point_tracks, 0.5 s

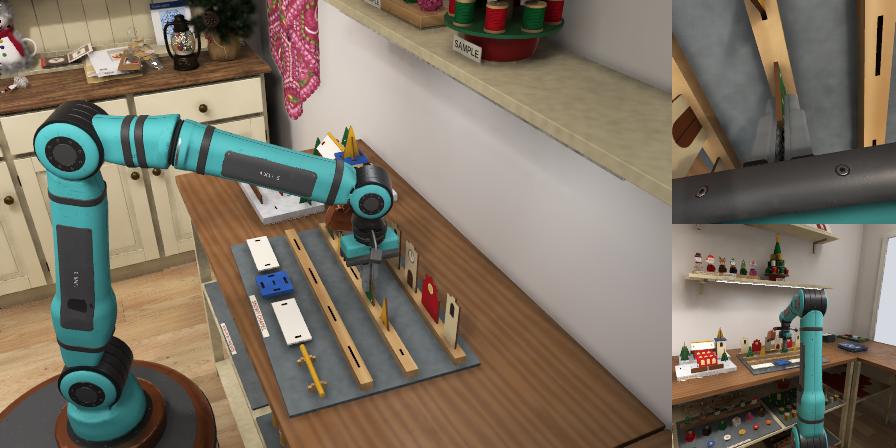R 69 126 1334, 2 84 54, -95 19 -26, 4. Base. Camera 893, -2 -84 -54
0: (368.6, 235.9, 1.268)
1: (373.0, 281.8, 1.337)
2: (362.6, 284.2, 1.330)
base: (0.000, 0.000, 0.000)

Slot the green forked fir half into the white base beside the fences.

0: (361.8, 212.5, 1.263)
1: (365.9, 260.0, 1.331)
2: (357.0, 261.9, 1.326)
